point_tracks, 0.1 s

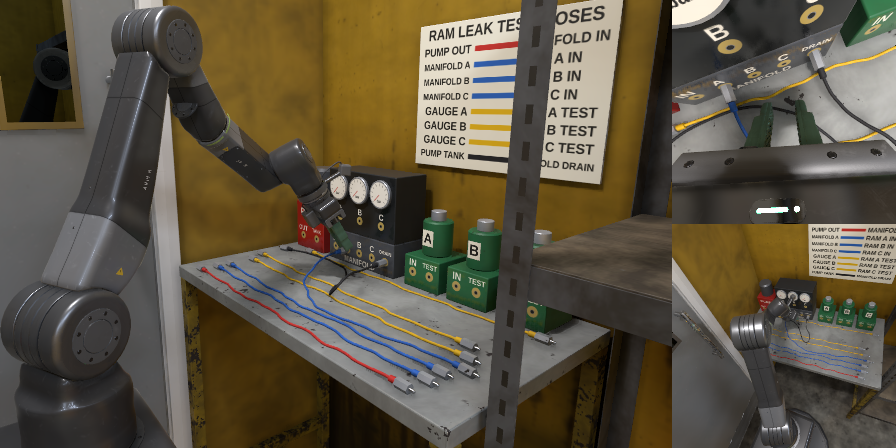R 17 42 1125, 48 79 40, 39 21 -90, 25. Base. Camera 376, 0 -97 -23
0: (316.7, 199.1, 1.078)
1: (338.7, 239.3, 1.145)
2: (346.7, 244.1, 1.106)
base: (0.000, 0.000, 0.000)

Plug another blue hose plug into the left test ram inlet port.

0: (323.9, 203.0, 1.038)
1: (349.0, 245.4, 1.098)
2: (354.9, 251.0, 1.056)
